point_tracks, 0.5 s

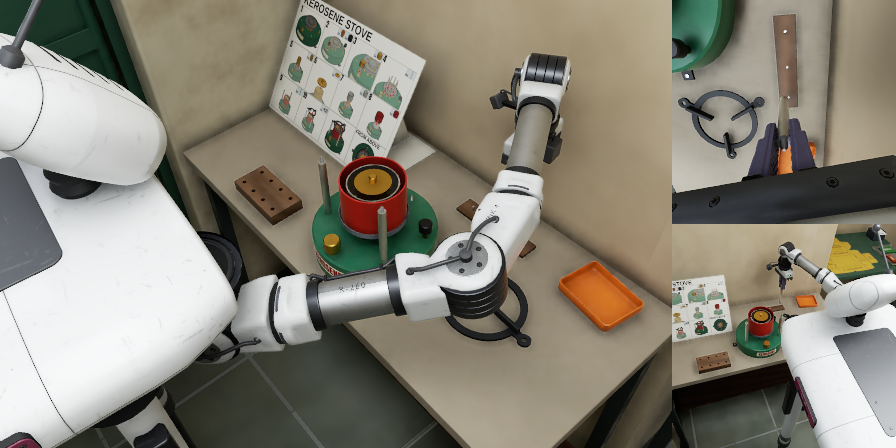R 337 -74 1124, 8 68 73, 68 -58 46, 14. Base. Camera 1773, -8 -68 -73
0: (533.7, 128.6, 1.036)
1: (518.4, 186.5, 1.117)
2: (528.6, 176.2, 1.132)
base: (0.000, 0.000, 0.000)

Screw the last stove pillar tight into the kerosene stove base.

0: (489.6, 97.1, 1.029)
1: (484.4, 158.1, 1.107)
2: (481.2, 148.0, 1.126)
